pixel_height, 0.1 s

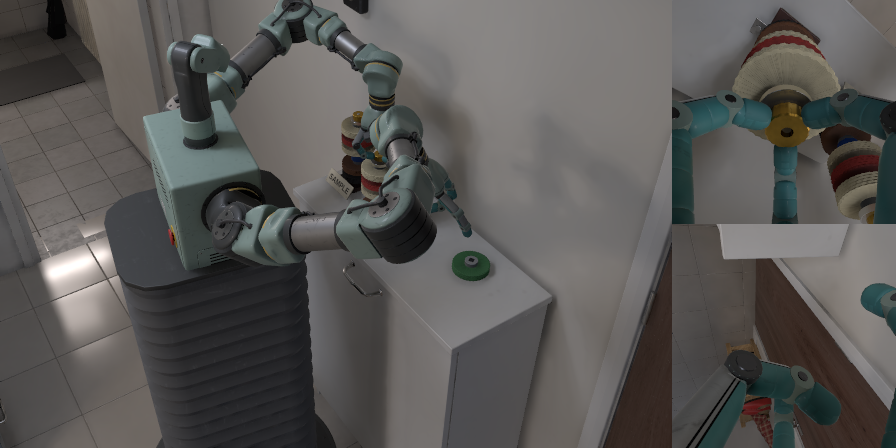R 190 987 1195, 42 91 5, 90 -42 12, 91, tips 0 27 98, 58 33 147, -58 33 147. L 84 1096 1564, 0 100 0, -99 0 -13, 25, tips 0 22 132, 17 -9 132, -18 -9 132. Base. Camera 1307, -1 64 77, 100 2 0

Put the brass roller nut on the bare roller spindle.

R442218319t500500501i500500500m499500500 L380157210500475500504t500503500i503498500m497498500
